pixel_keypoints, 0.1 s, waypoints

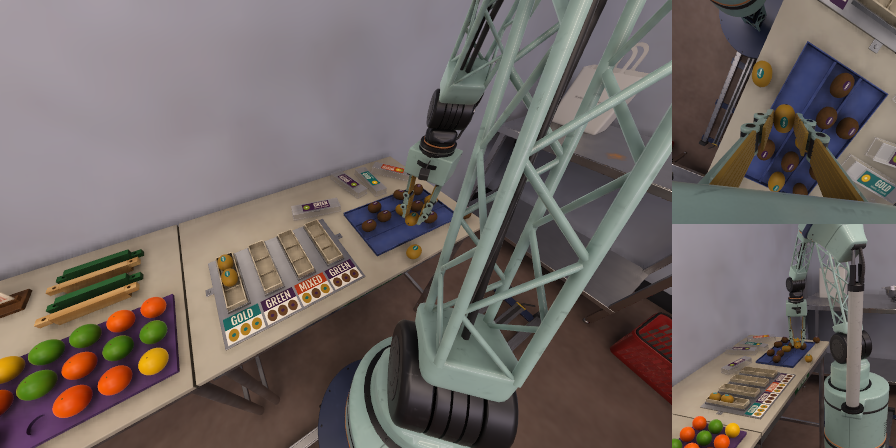R 269 -35 772, 1 69 72, -77 -46 45, 41. Base. Head -30 46. Camera 1493, 0 -69 -72

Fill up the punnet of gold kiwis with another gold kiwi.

R581440480578488484565479479 E502500
